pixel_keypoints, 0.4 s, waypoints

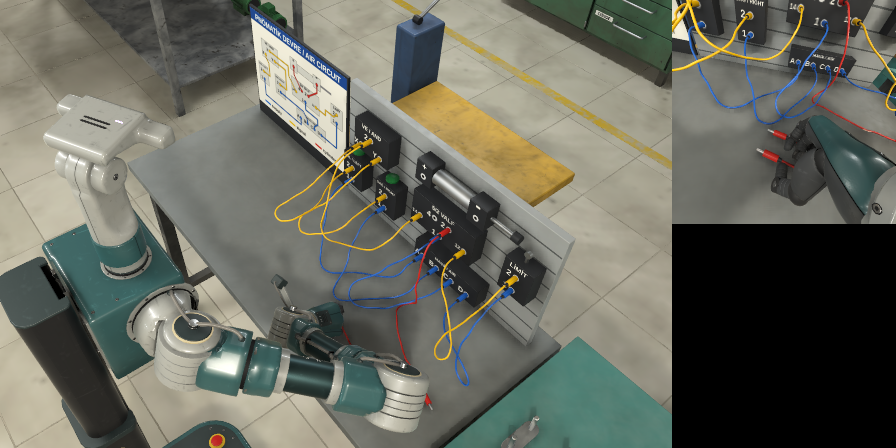R -39 227 1494, -17 31 94, 92 -29 26, 10, tips 17 29 106, 17 65 108, 7 43 74, -10 41 66, -21 39 60. Base. Camera 1277, 0 -67 -74

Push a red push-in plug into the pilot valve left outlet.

R489626505475643504488635505t500500500i500500500m500500499r500500500l500500500
